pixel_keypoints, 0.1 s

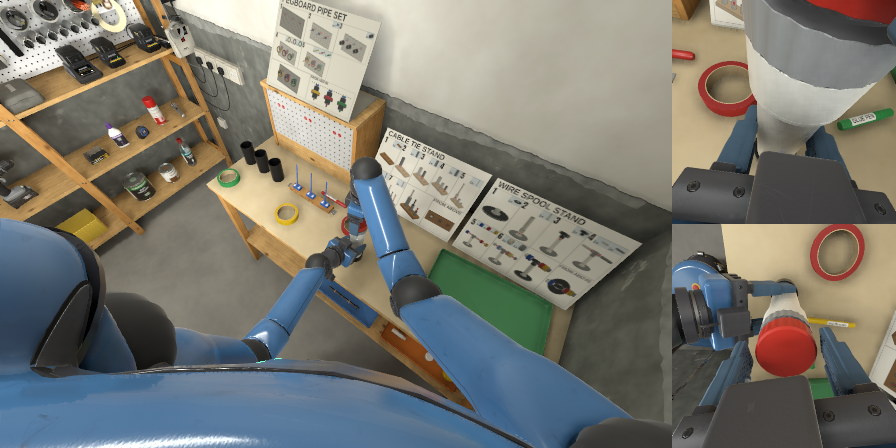R 73 -6 847, 0 55 84, 43 -76 50, 71. L 73 69 962, 56 -24 79, 75 56 -36, 49. Base. Camera 944, 0 -55 -84

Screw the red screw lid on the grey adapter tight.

R525460501523514498520478503 L501544501525534502513520498 B500500500
